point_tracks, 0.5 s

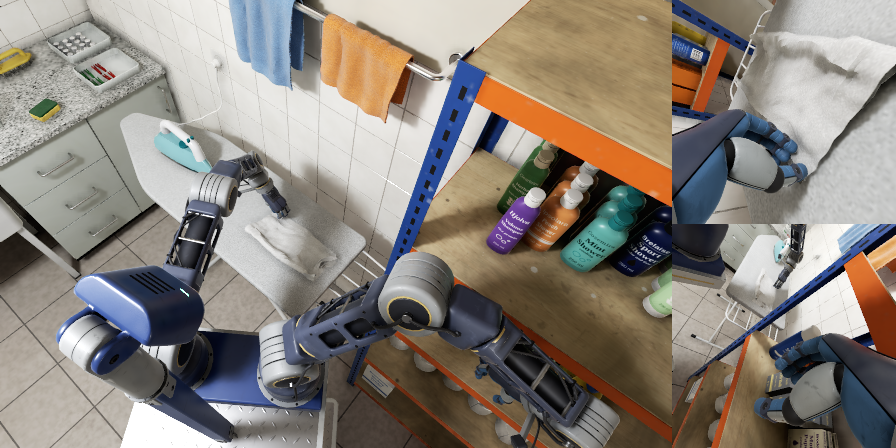R 310 327 831, -6 54 84, -44 -77 46, 37, tips 12 14 105, 18 64 105, 3 65 105, -11 64 102. L -207 -39 1451, 0 40 92, -73 -63 27, 13, tips 13 -26 104, 17 -53 105, 4 -52 106, -11 -53 103. Camera 2106, 6 -54 -84
0: (513.2, 370.5, 0.730)
1: (497.1, 398.5, 0.818)
2: (479.6, 371.5, 0.844)
3: (0.012, 0.014, 0.105)
4: (0.018, 0.064, 0.105)
5: (0.003, 0.065, 0.105)
6: (-0.011, 0.064, 0.102)
10: (271.4, 196.4, 1.341)
11: (273.0, 209.0, 1.456)
12: (279.5, 214.9, 1.447)
13: (0.013, -0.026, 0.104)
14: (0.017, -0.053, 0.105)
15: (0.004, -0.052, 0.106)
16: (-0.011, -0.053, 0.103)

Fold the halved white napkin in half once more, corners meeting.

0: (513.3, 370.6, 0.730)
1: (497.2, 398.5, 0.817)
2: (479.6, 371.6, 0.844)
3: (0.013, 0.014, 0.105)
5: (0.004, 0.065, 0.105)
10: (273.5, 194.4, 1.345)
11: (275.0, 207.2, 1.460)
12: (281.5, 213.0, 1.451)
14: (0.017, -0.052, 0.105)
16: (-0.011, -0.054, 0.103)
